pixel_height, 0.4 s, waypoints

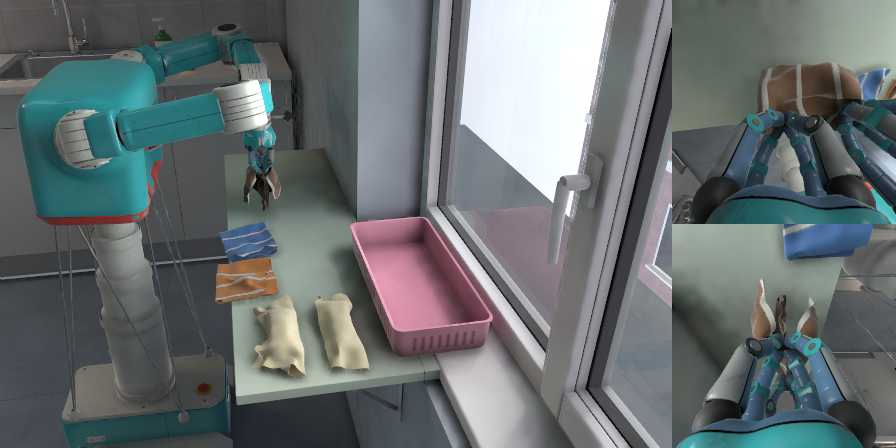R -201 620 1492, -3 98 19, -82 -13 56, 1, tips 0 -9 125, 9 0 125, 0 5 123, -6 0 123. L -218 621 1571, 2 98 -20, 82 -13 -56, 3, tips 0 8 125, 7 0 123, 0 -9 124, -8 0 123. Base. Camera 768, 0 47 88, 100 1 0

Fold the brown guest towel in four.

R255168147499500502499t500532476i461500463m500464465r537500465 L252156147500499502497t500469476i464500467m500537466r536500467 B500500500
